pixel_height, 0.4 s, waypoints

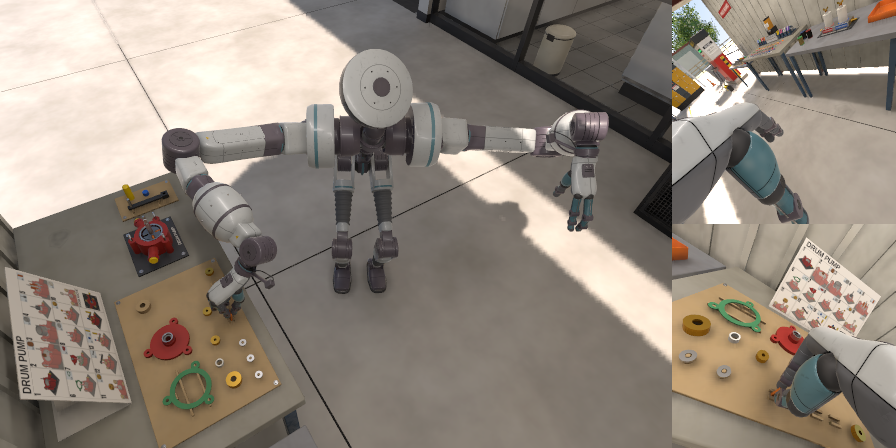R -338 1186 673, -8 100 -5, -90 -9 -42, 0, tips 21 43 153, 25 63 155, 8 54 89. L 706 971 909, 0 100 0, -2 0 100, 119, tips 21 14 152, 30 -130 154, 6 -130 154. Base. Camera 1230, 0 75 66, 100 0 0

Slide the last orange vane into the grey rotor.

R221300086500492500500t502517495i502492496m500500495 L565208259
